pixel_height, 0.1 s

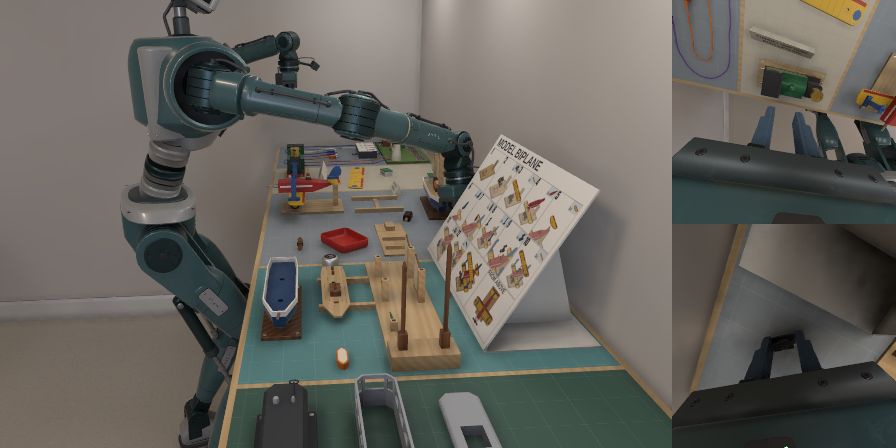R 299 480 1241, 13 98 -15, -74 -1 -67, 31. L -151 267 1824, 0 100 1, 5 1 -100, 26. Base. Camera 500, -1 34 94, 100 2 0

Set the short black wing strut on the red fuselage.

R462220048501497501493 L290108234 B500500500
